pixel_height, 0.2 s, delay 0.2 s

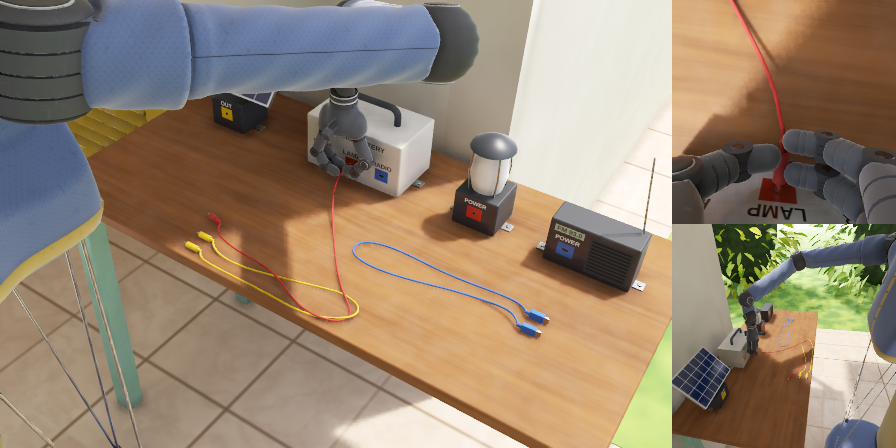R 31 1023 1441, 0 100 0, -86 0 51, 1, tips 0 -14 160, 15 8 163, -15 11 161. Base. Camera 1068, 1 63 78, 100 -2 0

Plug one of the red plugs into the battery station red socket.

R342169045500500500499t500526480i500475482m500479487 B500500500
